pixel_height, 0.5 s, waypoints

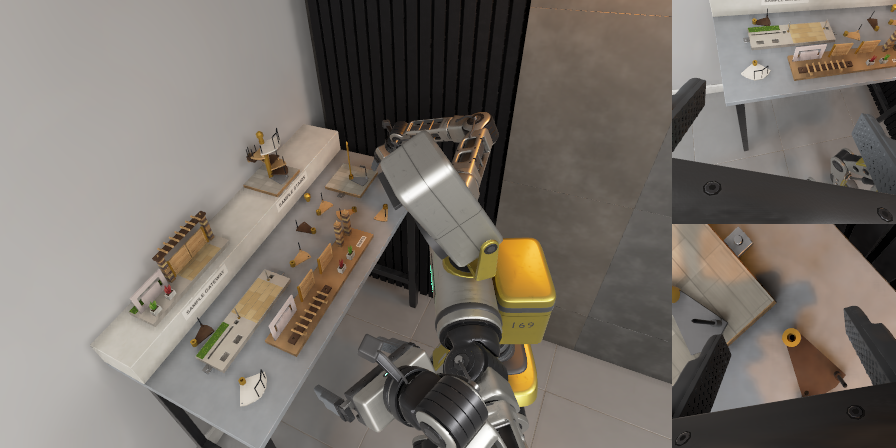R 47 1077 1400, -26 87 43, 85 0 52, 86. L -53 644 351, -55 58 60, 76 6 64, 110. Base. Camera 1153, -9 70 71, 99 12 0

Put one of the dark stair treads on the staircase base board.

R385173020500503500453 L353367510 B500500500
